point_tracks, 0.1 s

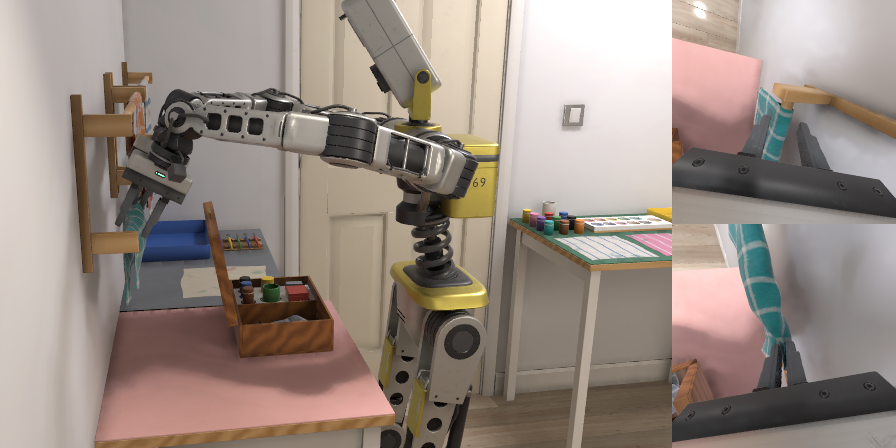R -397 -48 1478, -43 90 -3, -86 -42 -30, 8. L -357 1 1298, -48 87 14, -85 -42 -31, 38. Base. Camera 716, 2 -97 -25
0: (163.7, 145.6, 1.482)
1: (144.1, 202.3, 1.482)
2: (130.9, 196.2, 1.474)
10: (162.9, 163.9, 1.281)
11: (117.2, 216.7, 1.289)
12: (148.0, 230.5, 1.307)
base: (0.000, 0.000, 0.000)

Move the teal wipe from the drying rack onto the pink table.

0: (163.8, 145.2, 1.481)
1: (142.2, 200.9, 1.481)
2: (132.8, 196.6, 1.475)
10: (162.1, 165.5, 1.282)
11: (116.4, 218.3, 1.290)
12: (147.3, 232.1, 1.308)
